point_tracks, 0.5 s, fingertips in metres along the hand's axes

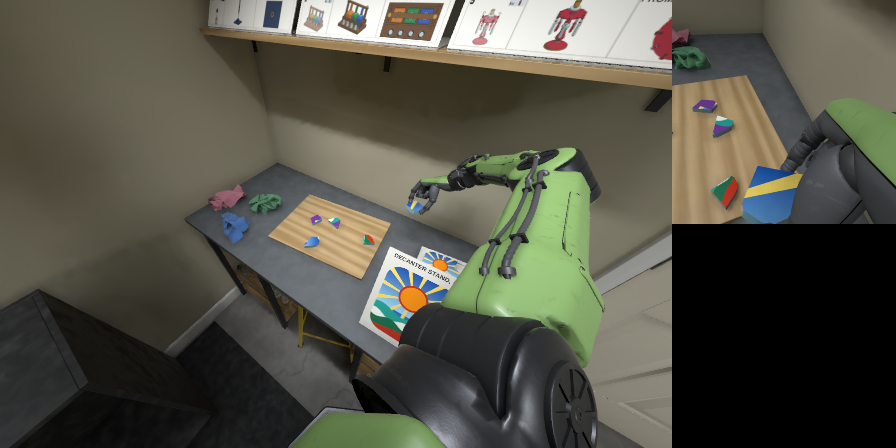R 282 -66 784, -38 78 50, -37 -63 69, 31, tips 16 15 124, 15 76 125, 6 45 63, -11 44 55. Base. Head -40 45. Camera 770, 0 -70 -72
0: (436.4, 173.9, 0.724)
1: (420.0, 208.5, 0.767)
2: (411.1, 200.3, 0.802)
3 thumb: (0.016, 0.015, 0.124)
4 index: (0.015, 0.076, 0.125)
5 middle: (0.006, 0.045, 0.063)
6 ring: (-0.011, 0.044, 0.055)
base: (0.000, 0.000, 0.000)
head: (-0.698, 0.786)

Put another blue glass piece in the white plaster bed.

0: (454.9, 206.8, 0.756)
1: (432.7, 234.2, 0.811)
2: (429.5, 227.8, 0.838)
3 thumb: (0.016, 0.027, 0.123)
4 index: (0.016, 0.065, 0.123)
5 middle: (0.007, 0.045, 0.063)
head: (-0.695, 0.786)
